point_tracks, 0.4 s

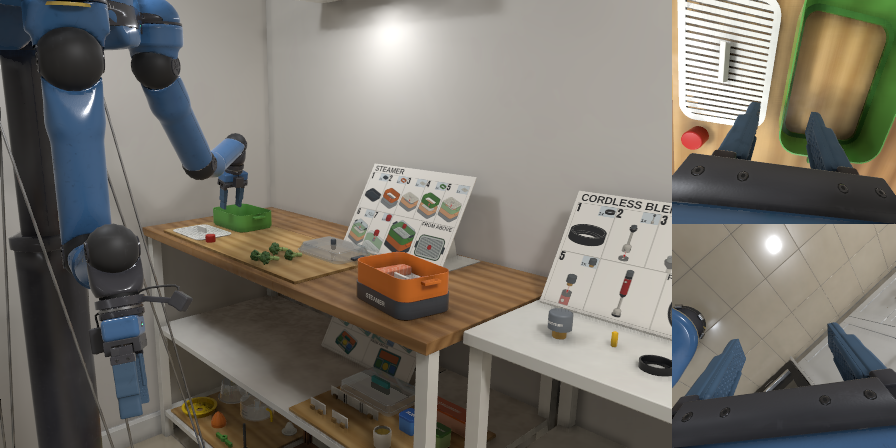R -289 256 874, 17 98 -8, 21 -12 -97, 94. L -377 -72 2182, -14 92 37, 75 -15 64, 53. Base. Camera 530, 0 -97 -22
0: (121.8, 318.0, 0.884)
1: (138.0, 394.6, 0.929)
2: (129.3, 407.9, 0.819)
10: (232.5, 171.3, 2.137)
11: (238.6, 201.8, 2.205)
12: (221.1, 204.4, 2.158)
base: (0.000, 0.000, 0.000)

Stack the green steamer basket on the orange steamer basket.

0: (121.8, 318.2, 0.883)
1: (138.0, 394.9, 0.929)
2: (129.3, 408.2, 0.818)
10: (233.2, 180.9, 2.144)
11: (236.4, 211.3, 2.205)
12: (224.9, 213.2, 2.174)
